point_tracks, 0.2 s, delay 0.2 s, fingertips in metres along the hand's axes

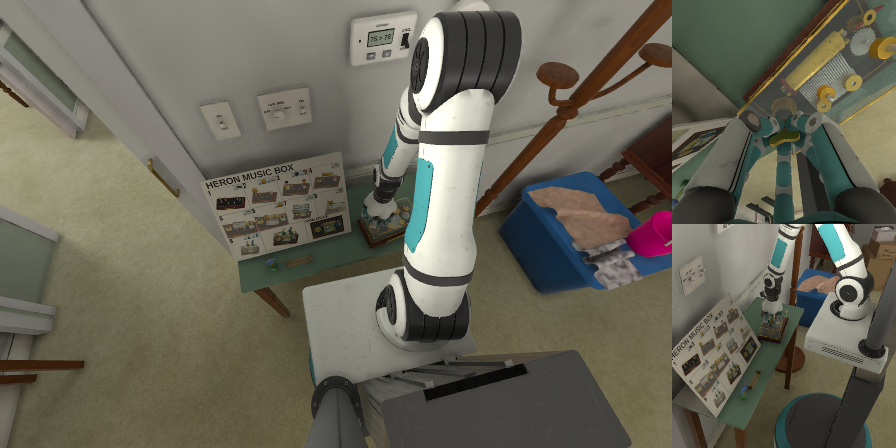R 145 -15 932, 0 48 88, 25 85 -46, 10, tips 0 -13 145, 13 -4 146, 8 11 145, -7 10 145, -15 -5 147. Camera 915, 0 -47 -88
0: (380.2, 200.4, 0.827)
1: (373.8, 215.4, 0.939)
2: (376.5, 222.4, 0.925)
3 thumb: (0.000, -0.013, 0.145)
4 index: (0.013, -0.004, 0.146)
5 middle: (0.008, 0.011, 0.145)
6 ring: (-0.007, 0.010, 0.145)
7 little: (-0.015, -0.005, 0.147)

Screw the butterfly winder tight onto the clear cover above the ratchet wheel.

0: (380.6, 199.7, 0.824)
1: (374.1, 214.6, 0.937)
2: (376.9, 222.0, 0.922)
3 thumb: (0.000, -0.014, 0.145)
4 index: (0.014, -0.004, 0.146)
5 middle: (0.009, 0.012, 0.145)
6 ring: (-0.007, 0.011, 0.145)
7 little: (-0.015, -0.005, 0.146)
